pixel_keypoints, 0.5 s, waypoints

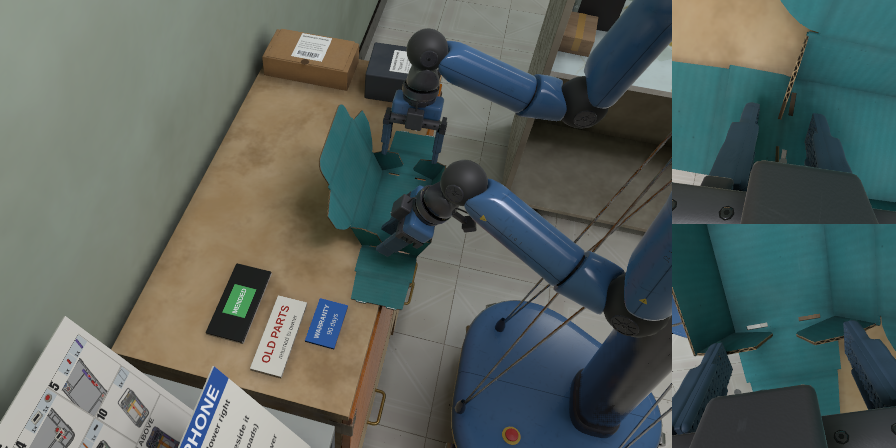R 152 -150 1325, -6 75 66, -97 -20 13, 92. L 99 28 1220, -49 42 76, 24 -77 59, 40. Base. Camera 1040, 1 -60 -80

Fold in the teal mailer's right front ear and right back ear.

R580322503588402505557394501 L586482505552506503547540506 B500500500
